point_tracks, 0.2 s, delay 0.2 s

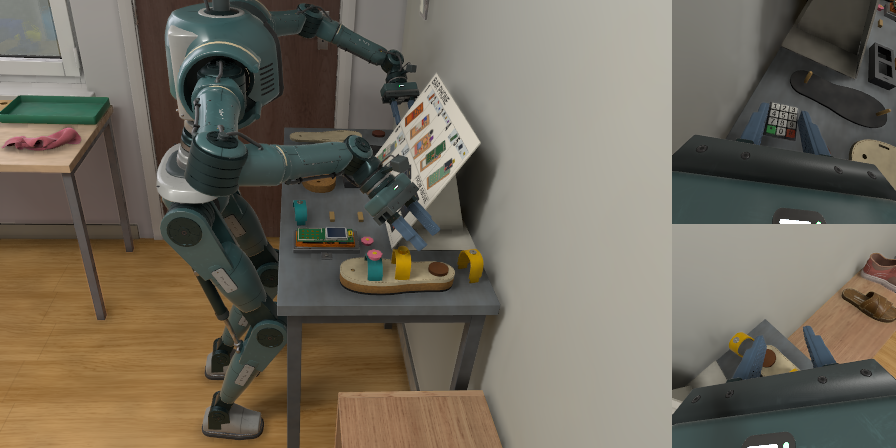R 172 22 1085, 67 74 -3, -52 45 -72, 53. L 219 -325 1779, 18 95 -27, -96 11 -26, 42. Base. Camera 749, 5 -84 -55
0: (382.6, 188.2, 1.089)
1: (432.7, 226.1, 1.112)
2: (417.0, 243.8, 1.059)
10: (397.0, 85.2, 1.811)
11: (395.9, 119.7, 1.771)
12: (414.4, 118.4, 1.787)
base: (0.000, 0.000, 0.000)

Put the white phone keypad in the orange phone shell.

0: (382.5, 188.4, 1.089)
1: (432.7, 226.1, 1.112)
2: (417.1, 243.9, 1.059)
10: (374.9, 77.4, 1.728)
11: (379.7, 114.5, 1.695)
12: (396.1, 111.7, 1.720)
